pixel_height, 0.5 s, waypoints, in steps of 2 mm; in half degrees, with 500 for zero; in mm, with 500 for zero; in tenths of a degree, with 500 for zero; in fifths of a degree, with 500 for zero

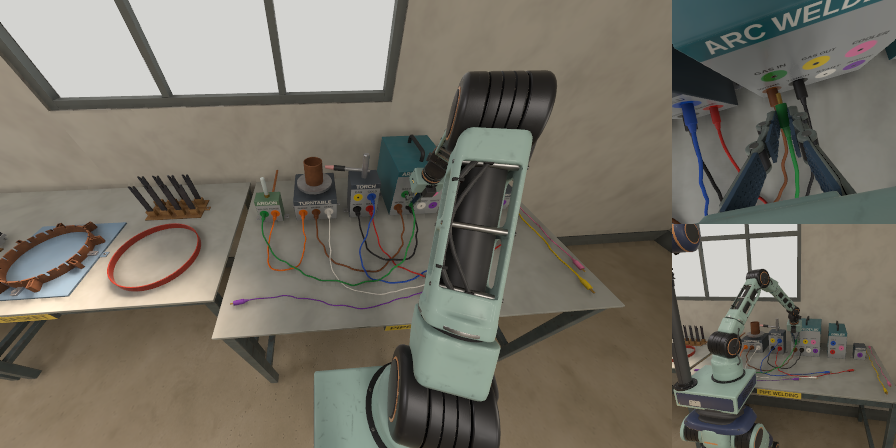R 292 561 667, -3 91 41, 100 1 5, 14. Base. Head -4 46. Camera 1482, 0 72 69, 100 0 0

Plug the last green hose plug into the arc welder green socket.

R409200457501498500486 B500500500 E501500
